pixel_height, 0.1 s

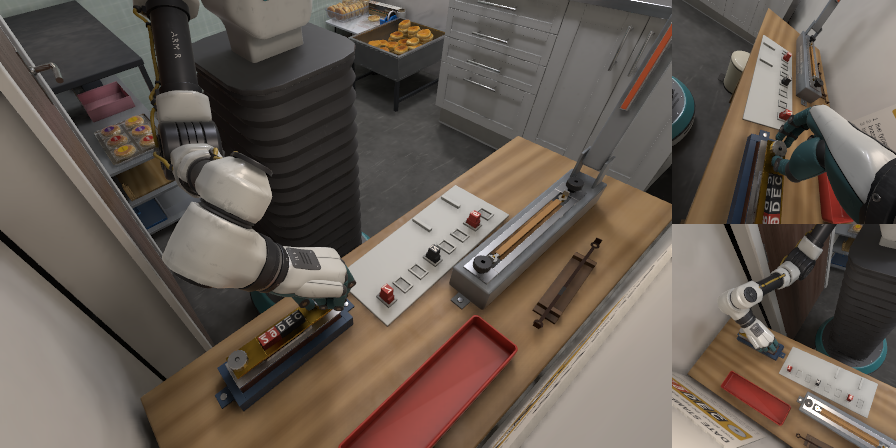R -60 474 292, 0 100 0, 92 0 38, 21, tips 15 30 124, 24 67 126, 6 65 125, -10 40 64, -21 39 58. Base. Camera 551, -6 73 68, 100 8 0

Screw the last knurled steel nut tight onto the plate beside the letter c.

R319298077500532500485t501508498i500498499m500496499r500500497l501500497
